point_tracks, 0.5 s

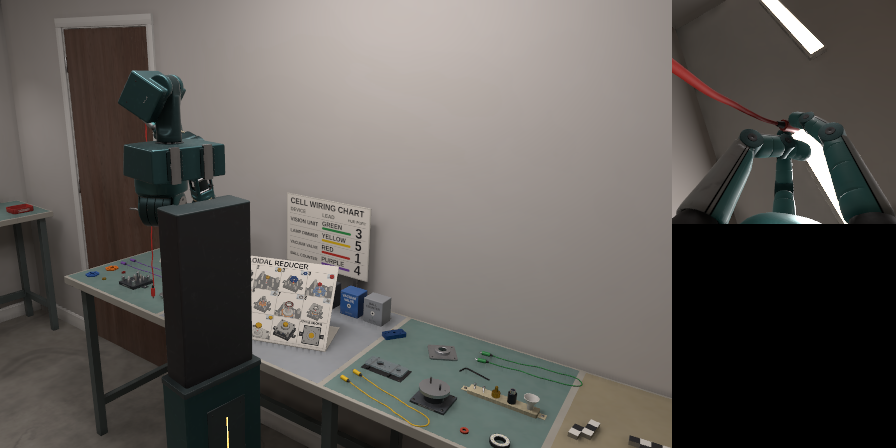R -605 -382 1680, -67 -74 -3, 30 -23 -92, 17, tips 0 22 125, 13 8 156, -11 6 153. Base. Camera 1805, 3 -96 -28
0: (168.3, 129.8, 1.683)
1: (142.4, 103.9, 1.697)
2: (142.0, 98.7, 1.663)
3: (0.000, 0.022, 0.125)
4: (0.013, 0.008, 0.156)
5: (-0.011, 0.006, 0.153)
base: (0.000, 0.000, 0.000)

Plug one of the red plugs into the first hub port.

0: (168.3, 129.8, 1.684)
1: (142.3, 102.8, 1.690)
2: (142.1, 99.8, 1.670)
3: (0.000, 0.022, 0.124)
4: (0.001, 0.001, 0.150)
5: (0.003, -0.001, 0.145)
base: (0.012, 0.000, -0.011)
